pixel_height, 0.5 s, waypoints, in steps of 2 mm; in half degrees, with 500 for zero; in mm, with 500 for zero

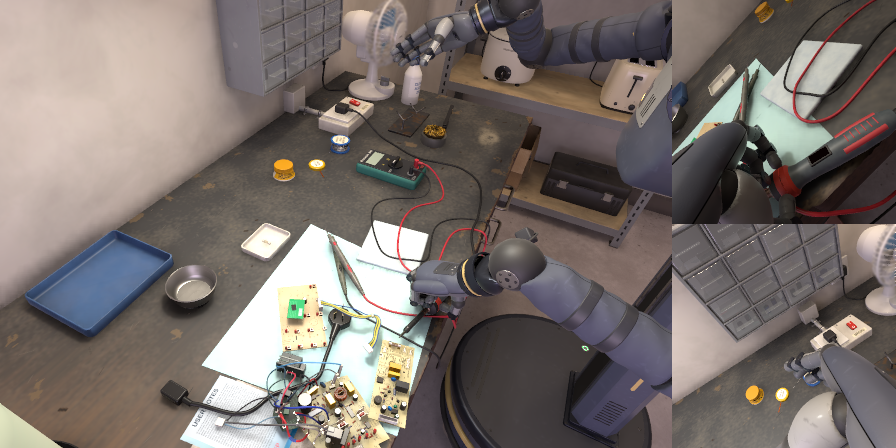R 166 317 901, -71 58 -41, -36 20 91, 96, tips 15 -12 123, 21 106 124, 4 106 125, -13 107 122, -28 104 102. L 198 618 496, 0 100 0, 75 0 -66, 16, tips 17 -26 106, 17 -70 107, 6 -44 72, -10 -40 63, -21 -39 57. Camera 1383, 3 65 76, 100 -4 0

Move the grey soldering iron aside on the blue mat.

R409056533 L431305382500500500484t500493498i501506499m500500494r500500495l501500497
